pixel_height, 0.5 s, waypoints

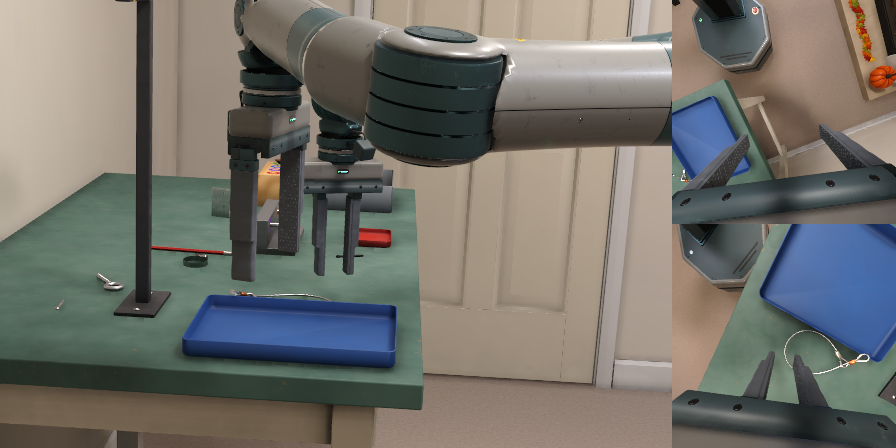R 16 444 1660, 0 100 0, -96 0 -29, 35. L -62 310 1199, 0 100 0, -30 0 -95, 128. Base. Camera 502, 1 22 98, 100 -4 0

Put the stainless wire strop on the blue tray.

R332273049500504501500 L267253192 B500500500
